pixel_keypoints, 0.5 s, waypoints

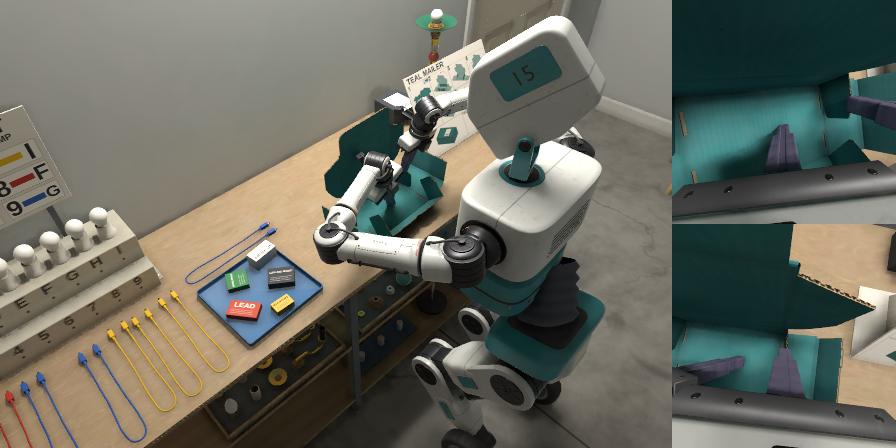R 222 -184 1652, -16 54 83, 72 -51 47, 0. L 176 -71 1634, 24 37 90, 63 -76 14, 0. Base. Camera 1858, -6 -72 -69

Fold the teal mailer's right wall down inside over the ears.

R579382503566422501572416504 L548446505556464505551475504 B500500500
